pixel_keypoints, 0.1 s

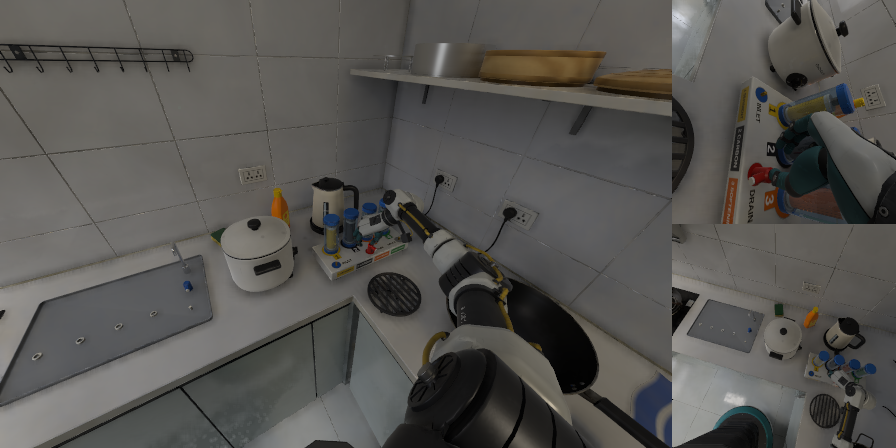R 113 67 872, -3 57 82, -100 -1 -3, 28, tips 15 26 124, 23 68 126, 7 69 125, -10 40 66, -21 39 59. Base. Head -45 34. Camera 1465, 2 -81 -58

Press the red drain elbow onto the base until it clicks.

R540501506543527505527527505t500499500i500500500l500500500 B500500500 E500500
